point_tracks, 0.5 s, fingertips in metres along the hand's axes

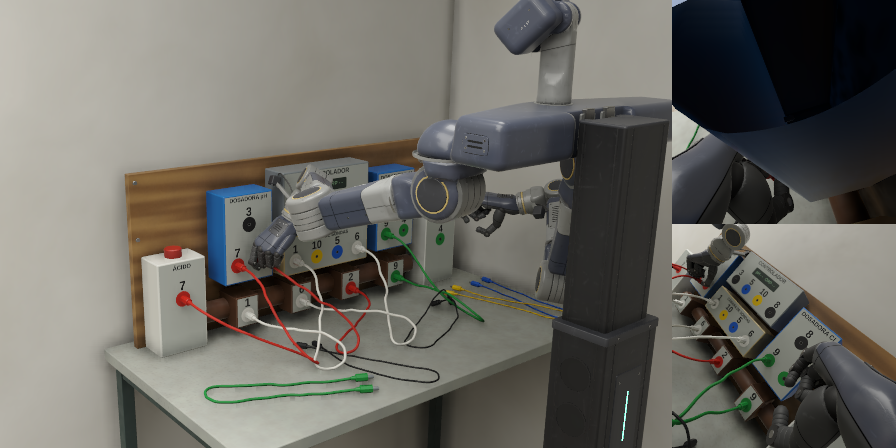R 348 10 2099, -57 71 41, -78 -63 0, 12, tips 17 28 106, 17 67 108, 6 43 74, -10 40 66, -21 39 59. L -167 103 1929, -14 80 58, 68 -35 64, 1, tips 14 -37 104, 18 -60 107, 6 -46 62, -10 -43 55, -22 -42 50. Base. Camera 769, 1 -97 -26
0: (499.8, 193.4, 2.050)
1: (474.2, 230.8, 2.099)
2: (464.4, 222.9, 2.099)
3 thumb: (0.017, 0.028, 0.106)
4 index: (0.017, 0.067, 0.108)
5 middle: (0.006, 0.043, 0.074)
6 ring: (-0.010, 0.040, 0.066)
7 little: (-0.021, 0.039, 0.059)
10: (269.5, 225.8, 1.860)
11: (268.2, 264.5, 1.936)
12: (261.7, 267.8, 1.923)
13 thumb: (0.014, -0.037, 0.104)
14 index: (0.018, -0.060, 0.107)
15 middle: (0.006, -0.046, 0.062)
16 ring: (-0.010, -0.043, 0.055)
17 little: (-0.022, -0.042, 0.050)
base: (0.000, 0.000, 0.000)

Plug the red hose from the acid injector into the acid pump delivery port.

0: (499.4, 193.5, 2.051)
1: (473.8, 230.9, 2.100)
2: (464.1, 223.1, 2.100)
4 index: (0.017, 0.066, 0.107)
5 middle: (0.006, 0.044, 0.074)
10: (267.2, 223.2, 1.876)
11: (265.1, 261.4, 1.952)
12: (259.0, 264.6, 1.939)
13 thumb: (0.021, -0.062, 0.087)
14 index: (0.025, -0.031, 0.086)
16 ring: (-0.010, -0.043, 0.054)
17 little: (-0.022, -0.043, 0.050)
